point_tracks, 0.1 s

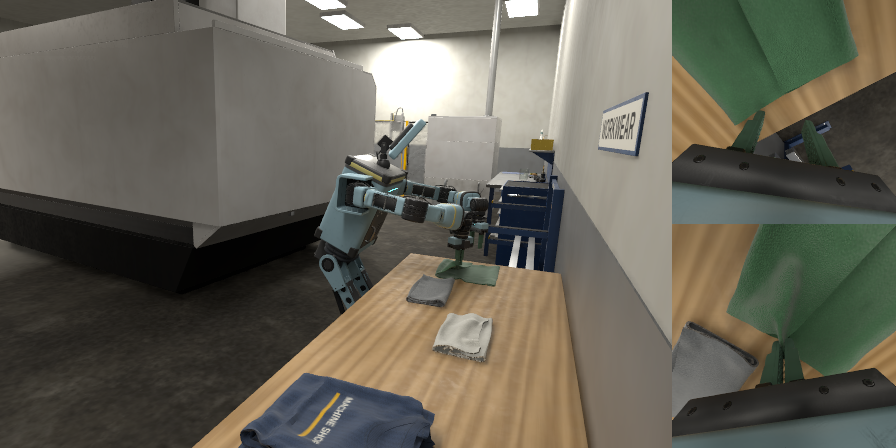R 569 178 1987, -3 98 20, 90 -6 42, 5. L 718 106 2204, -1 98 21, -36 -20 91, 53. Base. Camera 1449, 2 -98 -20
0: (459.9, 236.2, 1.964)
1: (455.7, 261.7, 1.982)
2: (459.8, 261.2, 1.993)
10: (476.7, 220.8, 2.179)
11: (470.3, 242.0, 2.238)
12: (479.6, 245.4, 2.171)
base: (0.000, 0.000, 0.000)

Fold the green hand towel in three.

0: (456.0, 234.6, 1.968)
1: (452.1, 260.0, 1.988)
2: (455.6, 259.6, 1.996)
10: (476.7, 220.8, 2.179)
11: (470.2, 242.0, 2.237)
12: (479.5, 245.4, 2.171)
